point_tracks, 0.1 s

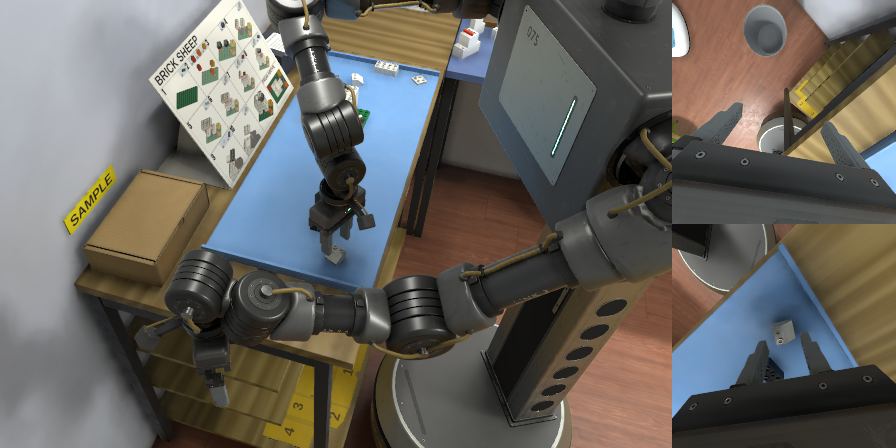R 0 34 1130, -3 67 74, -66 54 -52, 45. L -183 219 890, -3 67 74, -18 -74 65, 110. Base. Camera 927, 3 -67 -75
0: (337.2, 197.7, 1.041)
1: (345.5, 230.8, 1.147)
2: (324.0, 249.1, 1.113)
10: (207.9, 321.5, 0.801)
11: (216.4, 327.1, 0.932)
12: (220.4, 401.5, 0.848)
base: (0.000, 0.000, 0.000)

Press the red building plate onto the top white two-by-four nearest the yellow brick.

0: (338.6, 180.5, 1.038)
1: (347.9, 216.1, 1.143)
2: (324.1, 232.3, 1.112)
10: (208.1, 321.4, 0.801)
11: (216.5, 327.0, 0.932)
12: (220.5, 401.3, 0.848)
